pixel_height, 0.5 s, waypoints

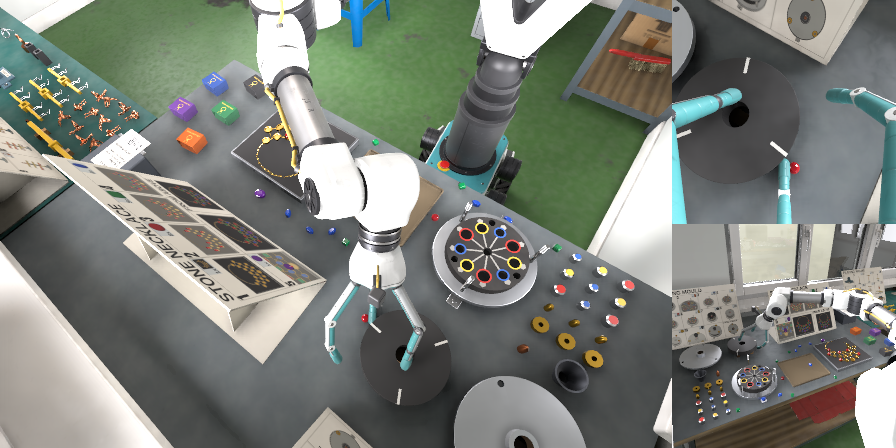R 19 621 90, -6 82 -57, -82 29 49, 109, tips 0 -61 199, 53 30 200, -53 31 199. Base. Camera 668, -6 88 46, 100 7 0

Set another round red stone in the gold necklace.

R358346048500500500501t500500501i500500500m500500500 B500500500
